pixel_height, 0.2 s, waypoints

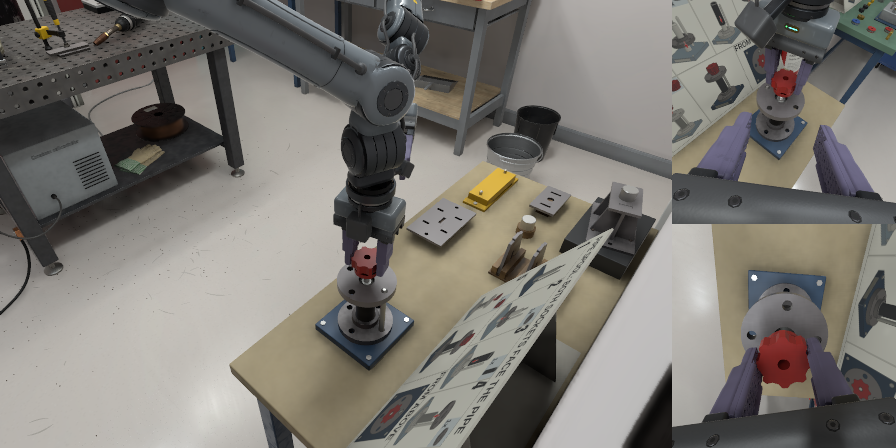R 42 512 518, -1 100 0, 88 1 -47, 45. L 74 436 667, -18 53 -83, -98 0 21, 62. Base. Camera 689, -1 64 77, 100 1 0

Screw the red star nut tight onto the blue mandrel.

R366260174500465500490 L381167253 B500500500
